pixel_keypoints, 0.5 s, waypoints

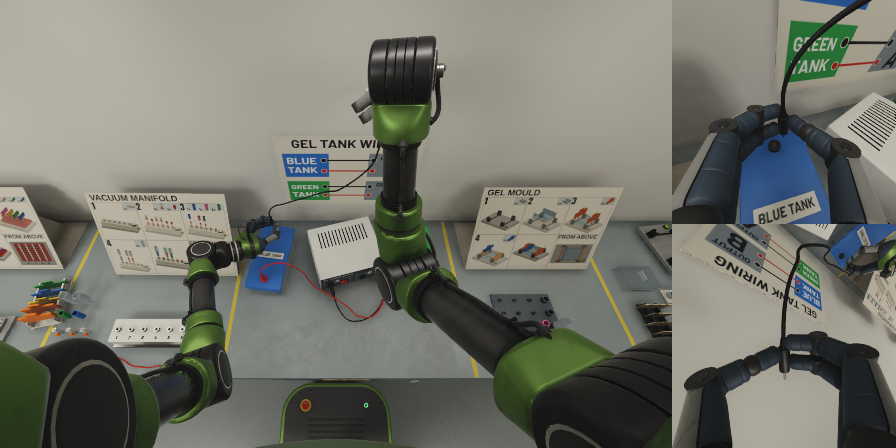R 74 -233 599, -28 -3 96, -78 59 -21, 4, tips 0 -11 128, 12 9 130, -12 11 130. L -206 -2 970, 40 -53 75, 91 34 -24, 5, tips 0 11 144, 12 -11 146, -12 -11 146. Base. Head 0 57. Camera 1828, 0 -54 -84

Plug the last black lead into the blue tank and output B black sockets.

R542334576529359565522366570t500510494i500493496m500491495 L417531543439501542436498538t500486494i500515493m500514494 B500500500 E500500
